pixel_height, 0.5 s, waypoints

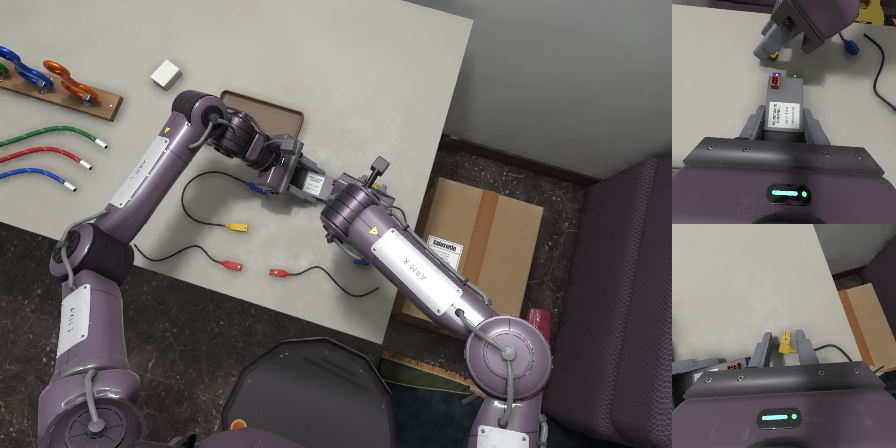R 77 913 279, 28 81 51, 88 0 -47, 33. L -45 925 283, 67 71 -23, -32 0 -95, 51. Camera 943, 0 98 21, 100 0 0

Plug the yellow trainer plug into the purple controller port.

R372185018 L313185016500500500491
